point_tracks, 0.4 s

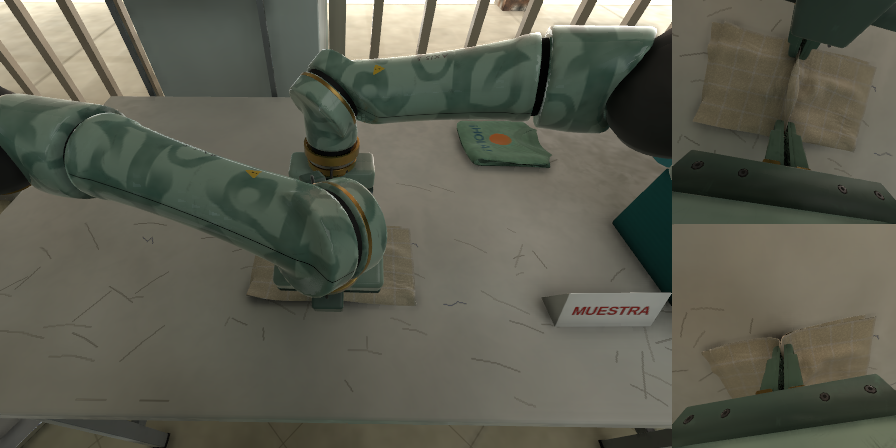R -6 -1 503, 0 67 74, 100 1 -1, 3. L -6 81 432, 1 35 94, 100 2 -2, 3. Base. Head 0 50. Camera 415, 0 -64 -77
0: (331.0, 160.8, 0.414)
1: (324.3, 222.1, 0.503)
2: (338.8, 222.3, 0.503)
10: (327.6, 261.4, 0.319)
11: (339.2, 282.1, 0.431)
12: (322.2, 281.7, 0.432)
base: (0.000, 0.000, 0.000)
head: (0.000, 0.872)

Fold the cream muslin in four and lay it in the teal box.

0: (330.8, 144.5, 0.394)
1: (323.2, 211.3, 0.483)
2: (339.5, 211.4, 0.483)
10: (328.3, 246.7, 0.300)
11: (340.6, 272.5, 0.412)
12: (320.6, 271.9, 0.413)
head: (0.001, 0.869)
